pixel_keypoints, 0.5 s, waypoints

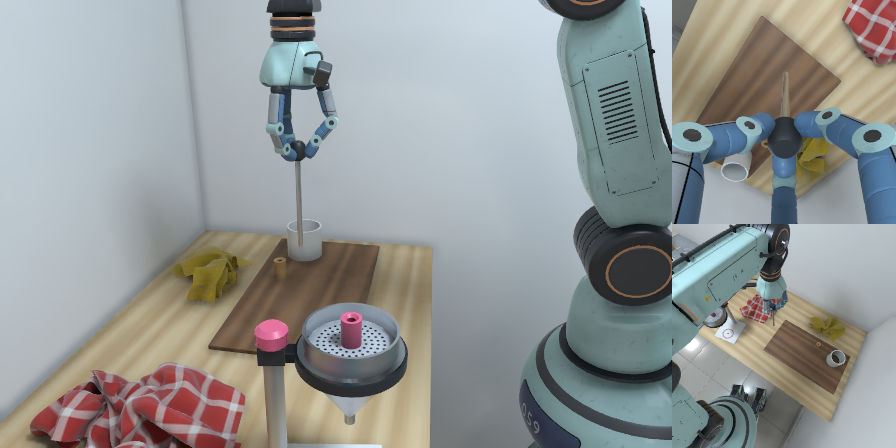R -55 -108 735, 1 92 39, -100 -1 5, 17, tips 0 -16 145, 15 8 145, -14 8 145. Base. Camera 535, 0 -92 -38

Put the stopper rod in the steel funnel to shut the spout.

R487182162500366187480365187t500522487i473483480m528484480 B500500500
